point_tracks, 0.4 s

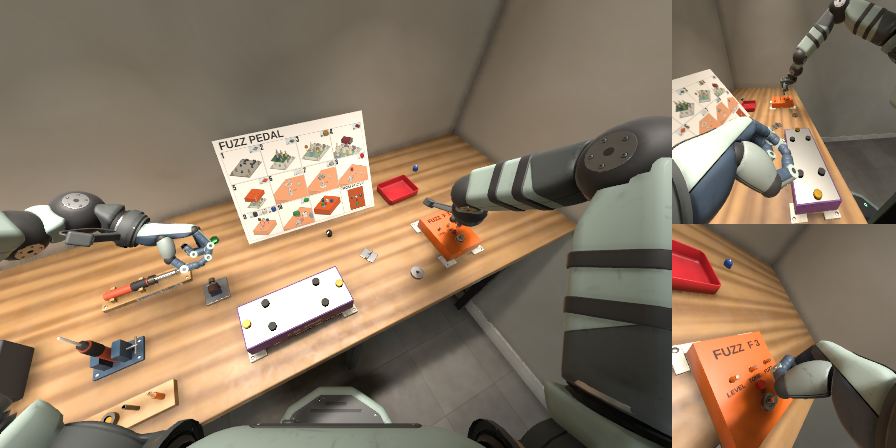R 343 3 713, 4 58 81, 70 -60 39, 0, tips 29 50 72, 14 47 107, 5 38 73, -9 36 70. L -242 79 465, 51 84 17, -75 53 -40, 0, tips 14 -33 90, 16 -43 91, 6 -37 57, -8 -35 51. Base. Head 0 52. Camera 646, 0 -62 -79
0: (475.3, 195.2, 0.615)
1: (456.2, 226.3, 0.709)
2: (459.9, 222.0, 0.717)
3: (0.029, 0.050, 0.072)
4: (0.014, 0.047, 0.107)
5: (0.005, 0.038, 0.073)
6: (-0.009, 0.036, 0.070)
10: (160.7, 210.1, 0.444)
11: (196.7, 269.8, 0.461)
12: (207.2, 263.2, 0.469)
13: (0.014, -0.033, 0.090)
14: (0.016, -0.043, 0.091)
15: (0.006, -0.037, 0.057)
16: (-0.008, -0.035, 0.051)
base: (0.000, 0.000, 0.000)
head: (-0.001, 0.900)

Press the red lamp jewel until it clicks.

0: (474.8, 195.6, 0.617)
1: (456.2, 226.6, 0.710)
2: (459.9, 222.3, 0.718)
3: (0.018, 0.037, 0.068)
4: (0.015, 0.040, 0.104)
5: (0.005, 0.036, 0.063)
6: (-0.009, 0.033, 0.055)
10: (160.7, 210.2, 0.444)
11: (196.6, 269.9, 0.461)
12: (207.1, 263.3, 0.469)
13: (0.015, -0.036, 0.089)
14: (0.017, -0.041, 0.090)
15: (0.005, -0.037, 0.057)
head: (-0.002, 0.899)
